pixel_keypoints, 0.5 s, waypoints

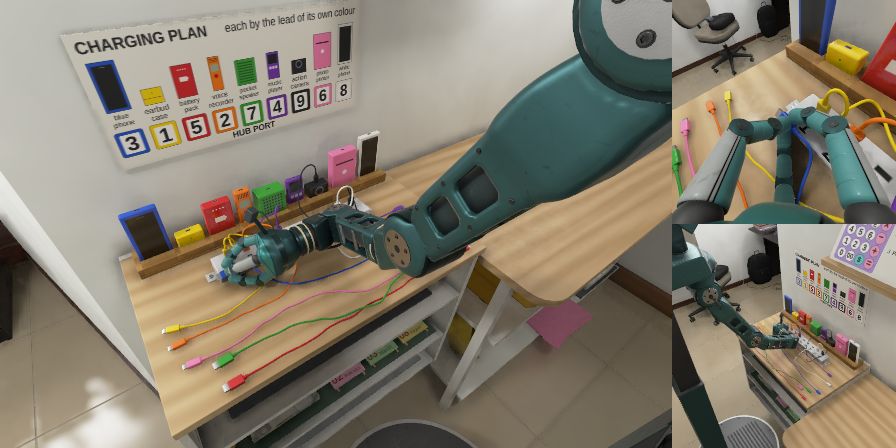R -215 95 718, -88 38 29, 26 -12 96, 6, tips 0 1 147, 13 8 153, -16 9 152. Base. Camera 592, 1 -74 -67

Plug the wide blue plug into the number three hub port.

R441537506388572502397566510t500498500i500500499m500501500 B500500500
